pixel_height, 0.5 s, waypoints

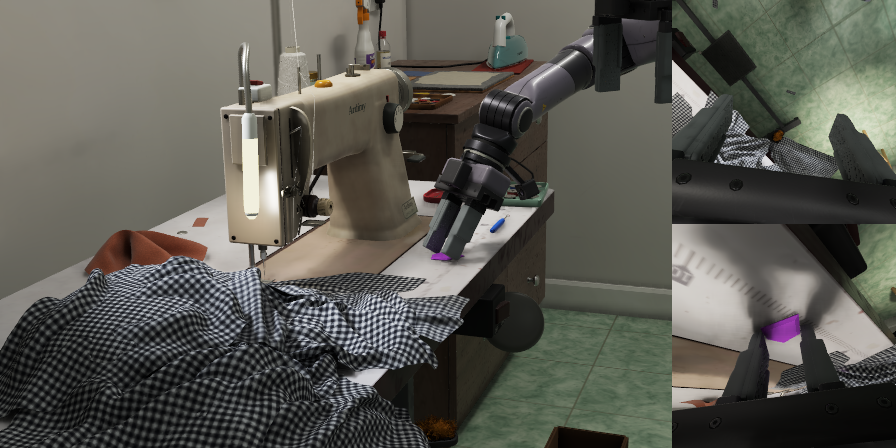R 136 422 1432, -46 83 -31, 54 -1 -84, 33. L 320 165 1148, 0 100 0, 37 0 -93, 94. Camera 440, -1 26 97, 100 4 0

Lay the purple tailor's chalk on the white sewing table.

R443241023500500499513 L636085275
